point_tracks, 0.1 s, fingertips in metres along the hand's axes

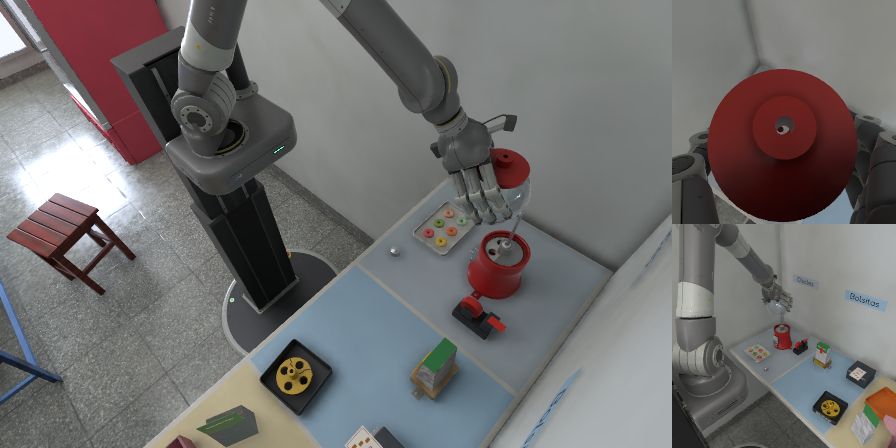R 333 -79 826, 62 60 50, -31 78 -55, 139, tips 0 -83 177, 30 73 179, 0 80 178, -30 74 179. Base. Camera 1012, -10 -60 -79
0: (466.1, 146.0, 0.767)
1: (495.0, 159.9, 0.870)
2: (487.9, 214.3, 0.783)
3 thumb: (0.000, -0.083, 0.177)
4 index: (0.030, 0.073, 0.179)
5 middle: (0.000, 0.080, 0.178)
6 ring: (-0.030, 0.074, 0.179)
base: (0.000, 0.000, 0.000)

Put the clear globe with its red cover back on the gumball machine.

0: (495.2, 139.5, 0.745)
1: (520.9, 156.5, 0.845)
2: (518.4, 206.6, 0.765)
3 thumb: (0.000, -0.066, 0.180)
4 index: (0.030, 0.066, 0.180)
5 middle: (0.000, 0.067, 0.180)
6 ring: (-0.030, 0.067, 0.180)
